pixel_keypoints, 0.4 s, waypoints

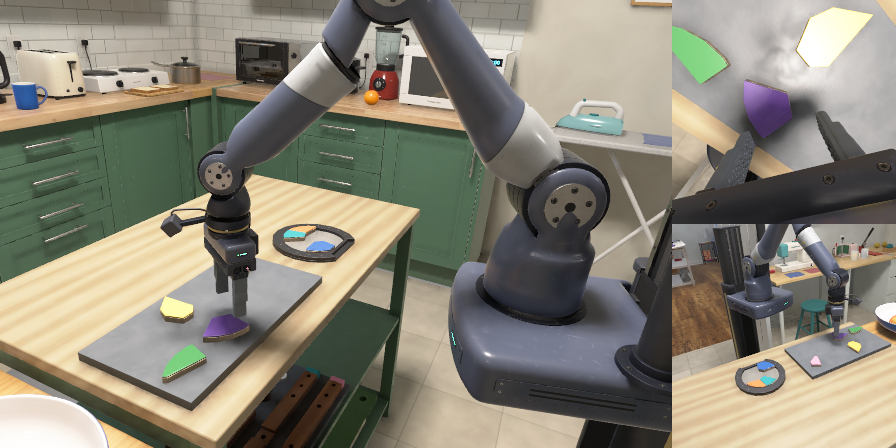R -176 122 797, -6 92 40, -53 -37 76, 70. Base. Camera 1306, 6 -92 -40

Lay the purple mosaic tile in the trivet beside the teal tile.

R385524475396646473381603479 B500500500
